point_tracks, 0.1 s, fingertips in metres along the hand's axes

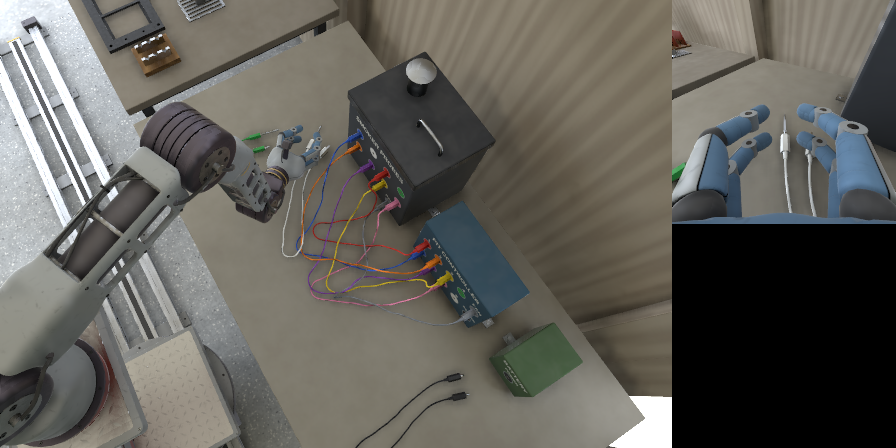R -77 -221 1248, 41 -69 60, 90 41 -15, 30, tips 19 -23 147, 18 23 147, -18 23 147, -18 -23 146. Base. Camera 1175, 0 -32 -95
0: (283.5, 166.3, 1.176)
1: (296.9, 134.1, 1.252)
2: (314.1, 141.5, 1.244)
3 thumb: (0.019, -0.023, 0.147)
4 index: (0.018, 0.023, 0.147)
5 middle: (-0.018, 0.023, 0.147)
6 ring: (-0.018, -0.023, 0.146)
base: (0.000, 0.000, 0.000)

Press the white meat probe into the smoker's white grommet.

0: (284.5, 169.0, 1.191)
1: (297.7, 137.1, 1.267)
2: (314.7, 144.5, 1.259)
6 ring: (-0.018, -0.024, 0.146)
